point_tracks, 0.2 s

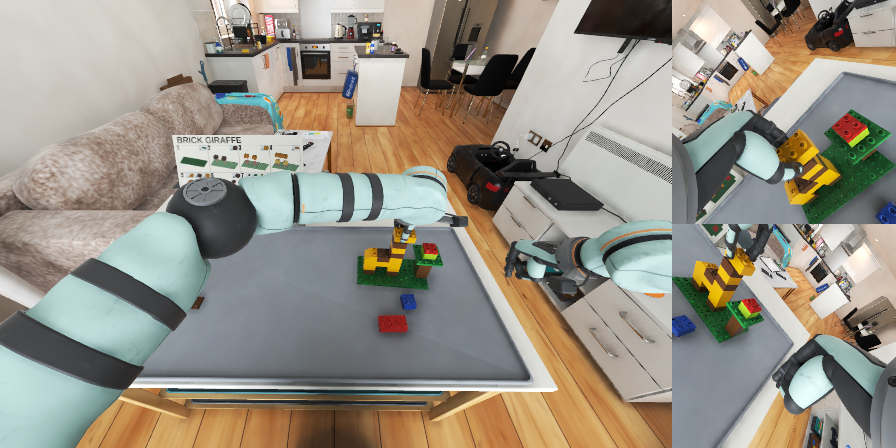R 360 103 467, 0 73 69, -10 -68 72, 0, tips 17 37 68, 14 40 104, 5 37 62. L 158 22 542, 4 74 67, -8 67 -74, 25, tips 13 -21 104, 16 -58 105, 4 -59 105. Base. Head 0 31. Camera 553, 0 -73 -68
0: (547.1, 232.1, 0.385)
1: (512.8, 277.0, 0.460)
2: (506.4, 268.8, 0.474)
3: (0.017, 0.037, 0.068)
4: (0.014, 0.040, 0.104)
5: (0.005, 0.037, 0.062)
10: (410.2, 190.0, 0.461)
11: (402.3, 239.0, 0.525)
12: (399.7, 225.6, 0.559)
13: (0.013, -0.021, 0.104)
14: (0.016, -0.058, 0.105)
15: (0.004, -0.059, 0.105)
base: (0.000, 0.000, 0.000)
head: (-0.002, 0.549)

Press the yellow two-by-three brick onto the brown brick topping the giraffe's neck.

0: (546.8, 232.0, 0.385)
1: (512.6, 276.9, 0.460)
2: (506.2, 268.7, 0.475)
4: (0.014, 0.041, 0.105)
10: (410.0, 191.8, 0.463)
11: (401.7, 237.9, 0.533)
12: (400.0, 229.1, 0.555)
13: (0.017, -0.057, 0.086)
14: (0.017, -0.032, 0.094)
15: (0.004, -0.045, 0.100)
